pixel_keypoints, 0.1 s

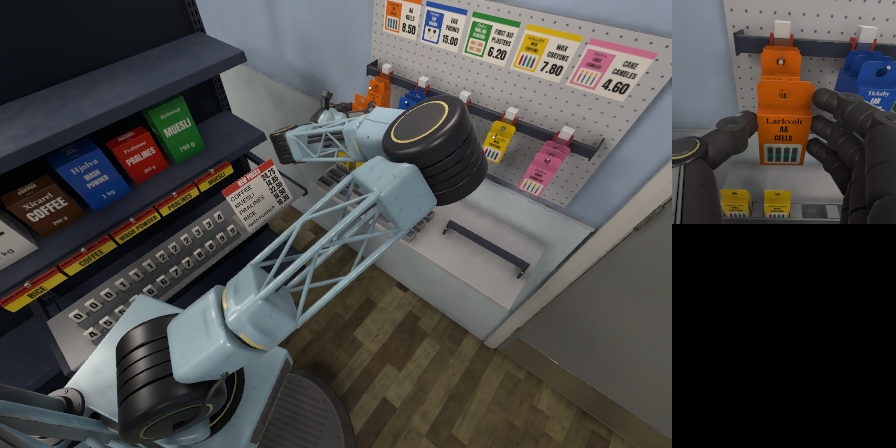R 67 -342 956, 68 -50 54, 73 51 -44, 52, tips 0 -38 176, 30 37 178, 0 37 178, -30 37 178. Base. Camera 835, -4 -62 -78

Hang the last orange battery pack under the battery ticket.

R496340500516317496530326503t500505499i500497499m500496499r500497500 B500500500
